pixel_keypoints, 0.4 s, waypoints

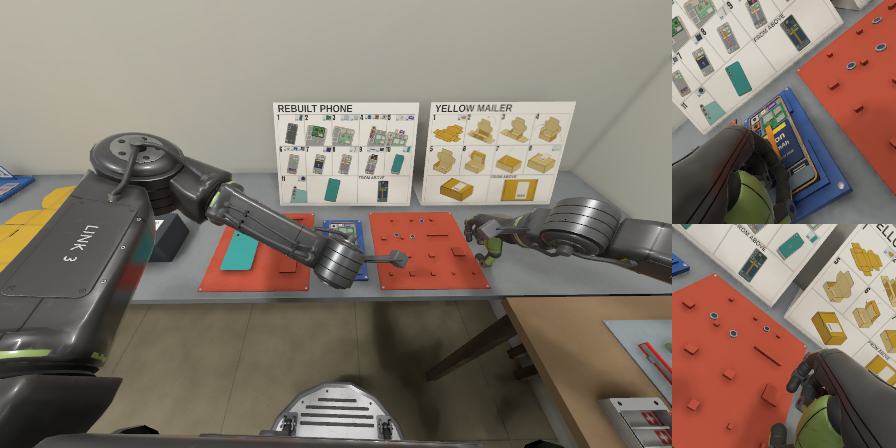R 320 62 525, 0 69 72, -1 -72 69, 22, tips 17 21 106, 17 73 107, 6 44 74, -10 40 66, -21 39 59. L 18 108 558, 1 66 75, 3 75 -66, 0, tips 17 -40 105, 20 -51 106, 7 -43 72, -10 -40 64, -21 -39 58. Base. Camera 486, 0 -69 -72

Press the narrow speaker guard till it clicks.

R661483500639551495631527504t500500500i500500500m500500500r500500499l500500500 L507526519506574514506564514t501492497i501507497m500500495r500500495l501499497 B500500500
